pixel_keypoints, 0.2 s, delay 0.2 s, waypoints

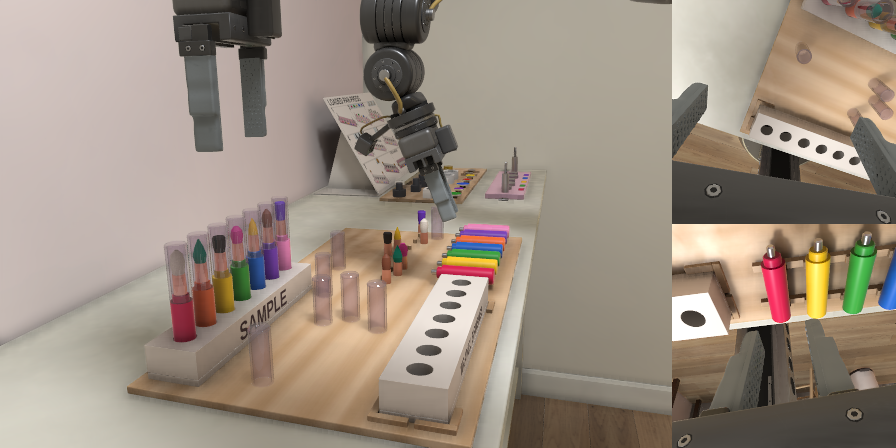R 162 -21 867, 38 92 12, 24 -22 94, 33. L -91 -84 532, 4 97 24, 18 -24 95, 110. Base. Camera 315, -4 -97 -24

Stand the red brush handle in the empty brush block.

R573422519603540514609525512 L387145498 B500500500
